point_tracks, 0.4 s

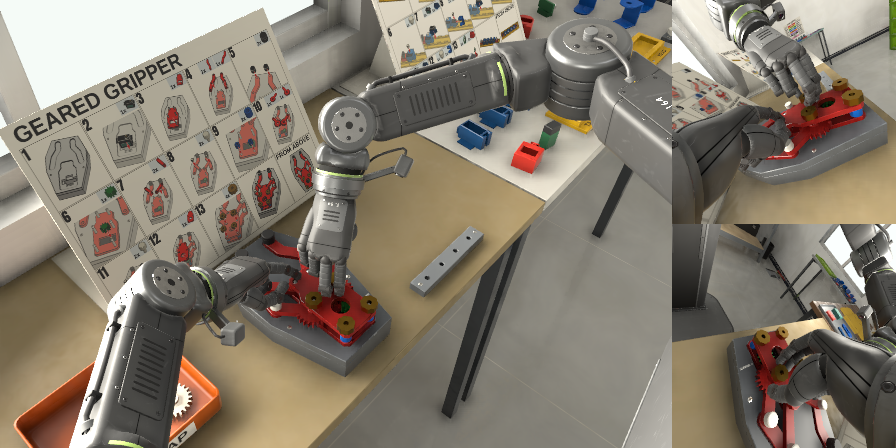R 2 69 800, -1 68 73, -22 71 -67, 27, tips 13 20 104, 20 60 105, 5 59 105, -8 34 55, -18 33 50. L -85 110 792, 31 59 74, -40 79 -46, 0, tips 28 -65 79, 25 -94 101, 5 -34 54, -8 -31 49, -18 -31 46. Base. Camera 701, 1 -69 -72
0: (337.7, 212.1, 0.712)
1: (340.5, 261.6, 0.816)
2: (332.8, 288.9, 0.784)
3: (0.013, 0.020, 0.104)
4: (0.020, 0.060, 0.105)
5: (0.005, 0.059, 0.105)
6: (-0.008, 0.034, 0.055)
7: (-0.018, 0.033, 0.050)
10: (229.8, 256.7, 0.703)
11: (267.0, 313.5, 0.787)
12: (273.8, 300.5, 0.797)
13: (0.028, -0.065, 0.079)
14: (0.025, -0.094, 0.101)
15: (0.005, -0.034, 0.054)
16: (-0.008, -0.031, 0.049)
17: (-0.018, -0.031, 0.046)
base: (0.000, 0.000, 0.000)

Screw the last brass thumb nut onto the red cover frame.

0: (337.1, 212.8, 0.713)
1: (329.9, 263.8, 0.814)
2: (342.0, 289.9, 0.784)
3: (0.012, 0.020, 0.104)
7: (-0.018, 0.033, 0.049)
10: (230.6, 257.2, 0.705)
11: (267.0, 314.7, 0.788)
12: (273.9, 301.7, 0.798)
13: (0.028, -0.066, 0.080)
14: (0.024, -0.091, 0.103)
16: (-0.008, -0.031, 0.050)
